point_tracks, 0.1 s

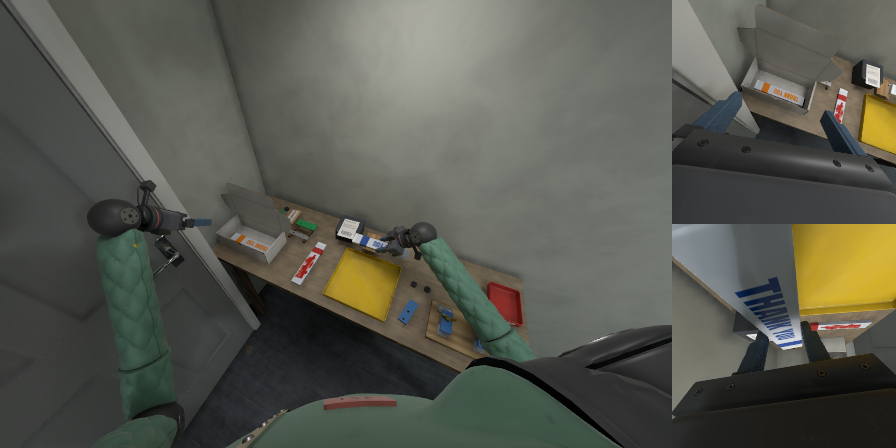R 186 88 929, -52 25 82, -43 76 -50, 45. L -462 -18 715, 19 -2 98, 96 20 -18, 110. Base. Head -13 46. Camera 866, 0 -69 -72
0: (401.9, 238.6, 0.831)
1: (382.4, 237.9, 0.945)
2: (377.2, 250.5, 0.913)
10: (153.1, 217.3, 0.597)
11: (207.8, 221.4, 0.703)
12: (173.4, 213.4, 0.727)
base: (0.000, 0.000, 0.000)
head: (-0.227, 0.804)

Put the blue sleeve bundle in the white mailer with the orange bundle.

0: (387.3, 238.8, 0.818)
1: (369.4, 237.8, 0.932)
2: (364.1, 250.1, 0.903)
10: (152.9, 217.4, 0.597)
11: (207.6, 221.5, 0.703)
12: (173.3, 213.5, 0.727)
